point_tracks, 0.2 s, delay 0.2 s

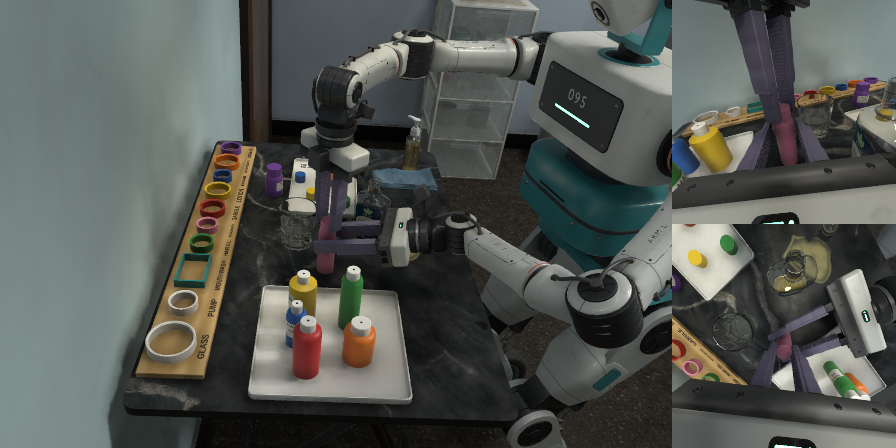R -14 -6 1057, -7 82 56, 67 46 -59, 27. L -24 28 1081, -97 4 26, 20 -54 82, 44. Base. Camera 710, 7 -82 -56
0: (331.9, 162.7, 0.989)
1: (319.3, 213.9, 1.071)
2: (335.9, 225.3, 1.043)
10: (384.6, 235.6, 1.050)
11: (326.0, 228.5, 1.107)
12: (318.8, 247.5, 1.055)
base: (0.000, 0.000, 0.000)

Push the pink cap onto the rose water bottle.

0: (331.9, 162.8, 0.989)
1: (321.3, 215.3, 1.067)
2: (333.9, 224.0, 1.046)
10: (398.3, 236.6, 1.042)
11: (338.9, 228.8, 1.100)
12: (331.8, 247.6, 1.048)
